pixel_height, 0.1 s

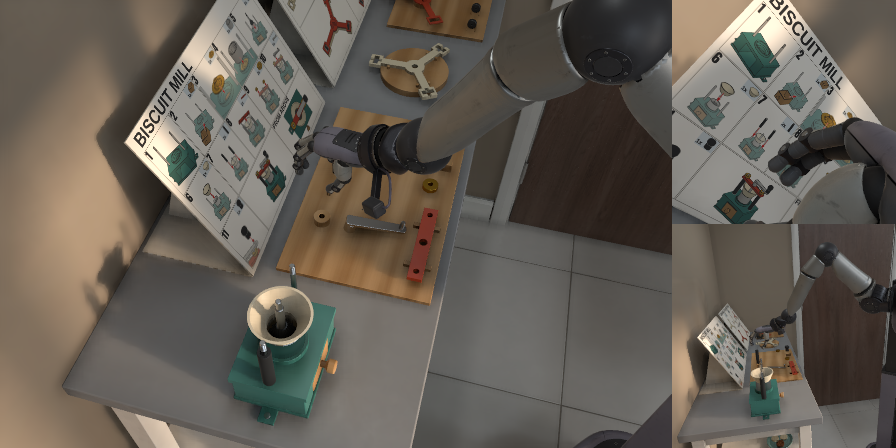R -32 719 644, -31 94 16, -79 -35 51, 37, tips 12 14 104, 20 64 105, 5 64 105, -8 34 55. Base. Camera 893, 0 79 61, 100 1 0

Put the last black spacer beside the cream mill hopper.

R326150151501521498501t500500500i500500500m500500500r500500499 B500500500
